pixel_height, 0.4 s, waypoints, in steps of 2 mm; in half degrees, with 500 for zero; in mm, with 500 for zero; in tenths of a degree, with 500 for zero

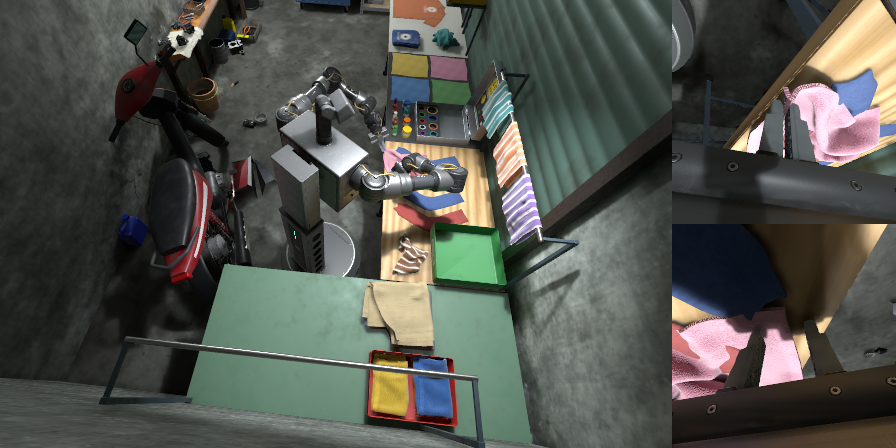R 352 1457 1087, -2 92 38, -96 9 -26, 42. L 309 1433 1294, 40 87 -28, 90 -32 30, 4. Base. Camera 2278, 2 88 48, 100 -2 0

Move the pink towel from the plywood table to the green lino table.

R392180408 L382148423500500500499 B500500500
